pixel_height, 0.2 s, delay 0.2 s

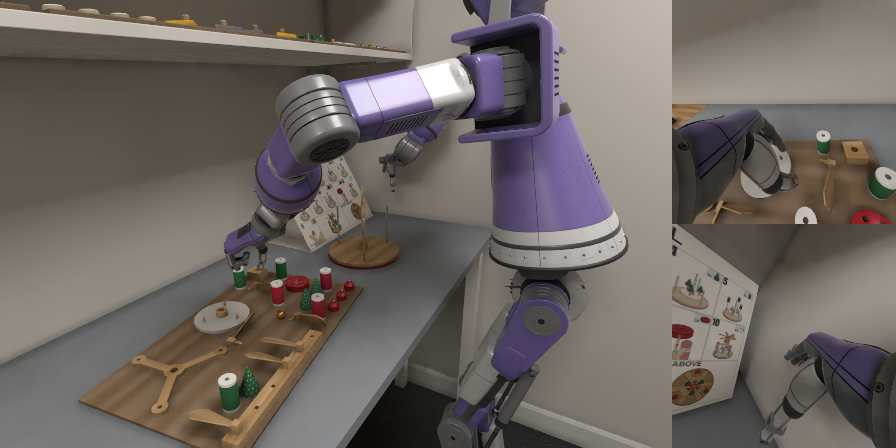R 185 329 1429, -5 91 42, -12 -42 90, 96, tips 15 -12 123, 21 106 124, 4 106 125, -13 107 122. L -222 388 838, -2 94 33, 100 1 3, 23, tips 15 -21 124, 15 -73 125, 6 -44 74, -10 -41 66. Base. Camera 501, -1 33 94, 100 4 0

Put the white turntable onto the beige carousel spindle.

R388178172t500500500i500500500r500500500 L221291074507490499500t500500500i500500500m500500501r500500500 B500500500
